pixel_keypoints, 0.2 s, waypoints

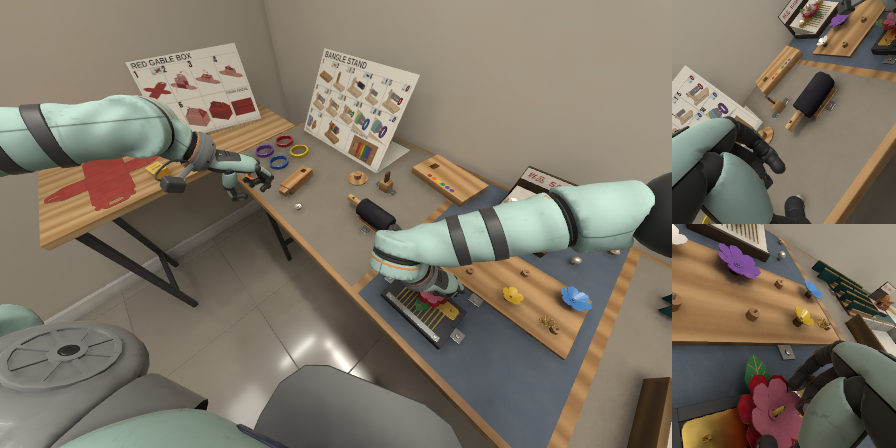R 207 147 486, 8 56 82, 98 12 -18, 30, tips 13 10 91, 13 69 92, 5 37 63. L -170 -61 471, 6 62 78, -86 43 -28, 15, tips 14 -20 90, 14 -58 92, 5 -37 62. Base. Camera 1316, -6 -62 -79

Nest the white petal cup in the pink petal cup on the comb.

R613565488581594492609601489t500500500i500500500m500500500 L395379500410461498428450502t500500500i500500500m500500499 B500500500
